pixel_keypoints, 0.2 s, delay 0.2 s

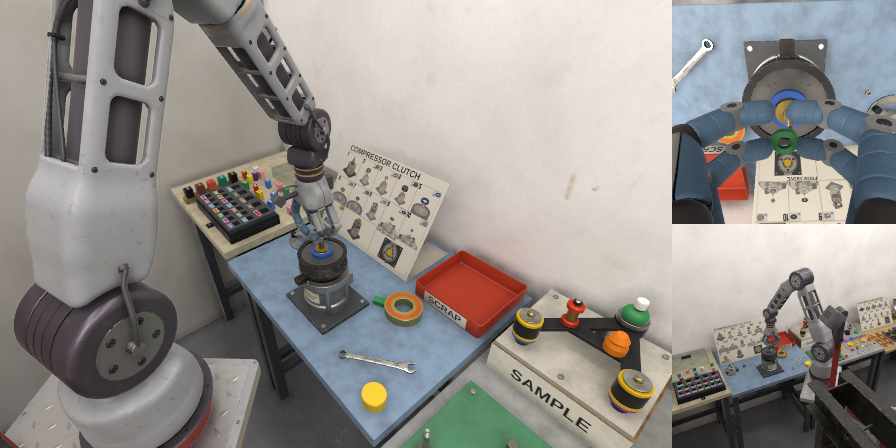R -45 25 820, 5 82 57, -61 -43 67, 8, tips 18 -14 128, 18 10 127, -18 18 130, -18 -18 130. Base. Camera 709, -6 -82 -56

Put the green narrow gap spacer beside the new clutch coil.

R506459447512534453506527449t500500500i500500500m500492496r500508497
